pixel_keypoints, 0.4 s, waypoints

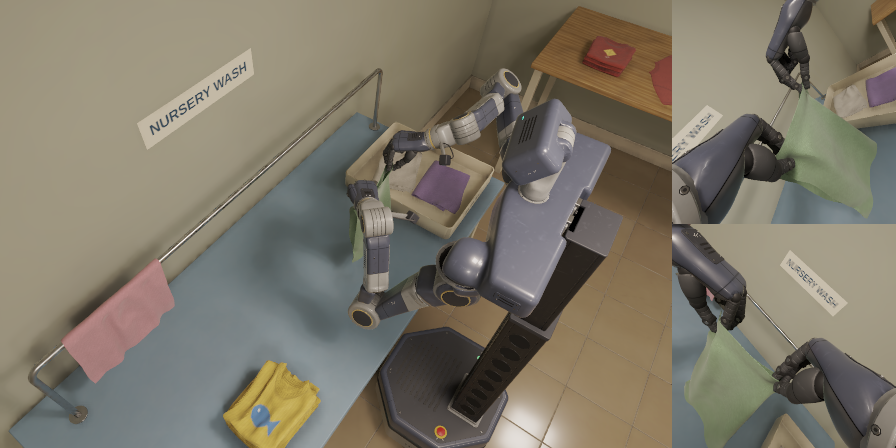R 162 -170 1405, -32 53 79, -92 -36 -14, 0, tips 16 39 125, 25 50 126, 6 52 127, -10 43 56, -22 42 51. L 73 -57 1354, -17 27 95, 0 96 -28, 0, tips 16 -38 125, 25 -53 127, 7 -50 126, -10 -43 56, -22 -42 51. Base. Camera 2218, 3 -61 -79

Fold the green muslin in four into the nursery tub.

R575368501559411501553407501t501519492i497492497m499491494r499500500l501499501 L537445499526473499526463499t500483493i496513495m499509496r500500500l500500500 B464435500
